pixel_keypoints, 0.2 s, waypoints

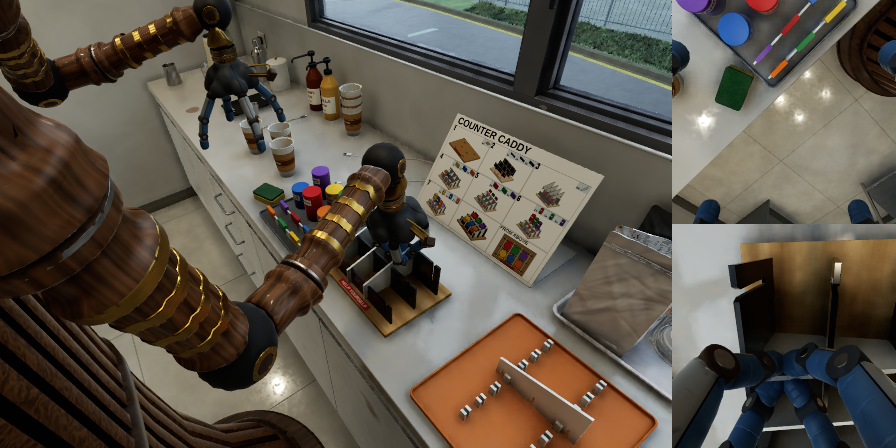R 161 71 931, 26 65 72, -94 1 33, 4, tips 0 -12 178, 11 -1 177, -2 12 177, -12 2 178. L -244 -251 1032, 9 76 65, 54 51 -67, 195, tips 0 110 179, 110 0 179, 0 -110 179, -110 0 179. Base. Camera 1641, -9 -75 -65

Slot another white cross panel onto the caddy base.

R559499506569547507562547504t498516490i480508487m507478485r525487483 L396291500424380500394338500 B500500500
